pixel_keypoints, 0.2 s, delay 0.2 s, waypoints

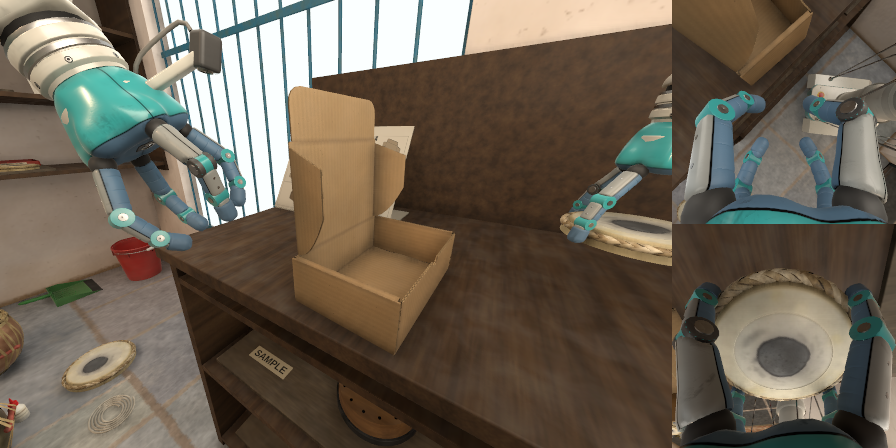R 366 12 291, 0 94 35, 4 35 -93, 126, tips 0 -76 121, 75 0 121, 0 74 122, -75 0 121. L -123 -8 234, 50 77 39, 73 -13 -67, 53, tips 0 33 123, 33 0 123, 0 -33 123, -33 0 123. Base. Head -5 21. Camera 245, 0 -94 -35

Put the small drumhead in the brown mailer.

R661357701612469638681520735t500511504i481500506m499481506r518500505 L267305504390475493360495506t500500500i501500500m500499500r500500500 B499500499
